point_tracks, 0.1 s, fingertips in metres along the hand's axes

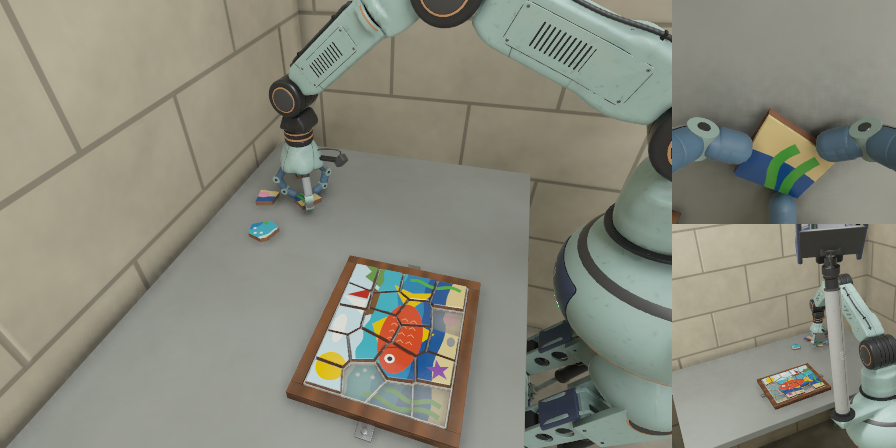R -68 -58 972, 5 77 64, -74 45 -49, 44, tips 0 -30 133, 27 15 133, -26 14 133. Base. Camera 580, -5 -77 -64
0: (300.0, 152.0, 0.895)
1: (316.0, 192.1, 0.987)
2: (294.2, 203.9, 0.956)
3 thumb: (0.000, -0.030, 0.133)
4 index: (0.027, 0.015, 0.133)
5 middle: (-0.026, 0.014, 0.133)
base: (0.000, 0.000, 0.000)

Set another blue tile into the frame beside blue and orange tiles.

0: (299.5, 147.0, 0.885)
1: (313.2, 189.3, 0.974)
2: (296.3, 198.4, 0.950)
3 thumb: (0.000, -0.027, 0.131)
4 index: (0.020, 0.012, 0.129)
5 middle: (-0.017, 0.010, 0.129)
